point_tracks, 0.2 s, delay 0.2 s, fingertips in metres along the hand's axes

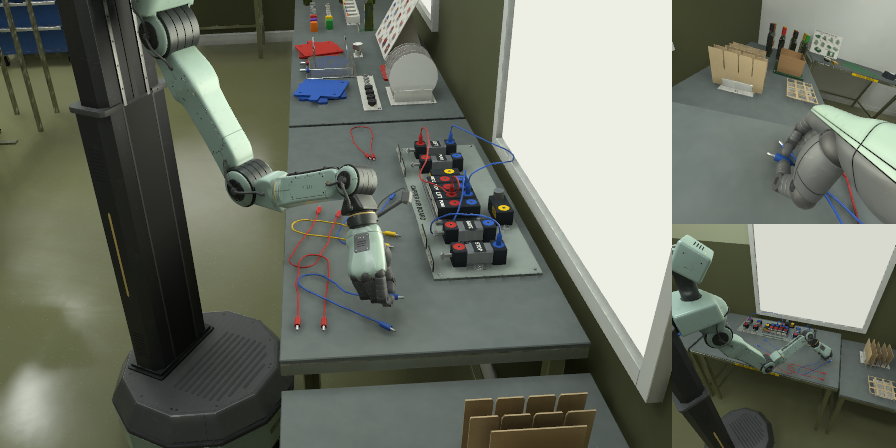R 114 160 1424, 35 84 41, -22 51 -83, 0, tips 22 41 128, 25 66 131, 8 53 80, -13 50 71. Base. Camera 906, -4 -86 -51
0: (370.5, 252.4, 1.375)
1: (390.2, 296.4, 1.433)
2: (388.7, 302.2, 1.416)
3 thumb: (0.022, 0.041, 0.128)
4 index: (0.025, 0.066, 0.131)
5 middle: (0.008, 0.053, 0.080)
6 ring: (-0.013, 0.050, 0.071)
base: (0.000, 0.000, 0.000)

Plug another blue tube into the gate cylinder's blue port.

0: (379.5, 206.6, 1.411)
1: (394.8, 254.9, 1.462)
2: (395.9, 258.6, 1.443)
3 thumb: (0.024, 0.054, 0.123)
4 index: (0.027, 0.055, 0.125)
5 middle: (0.008, 0.054, 0.077)
6 ring: (-0.013, 0.051, 0.068)
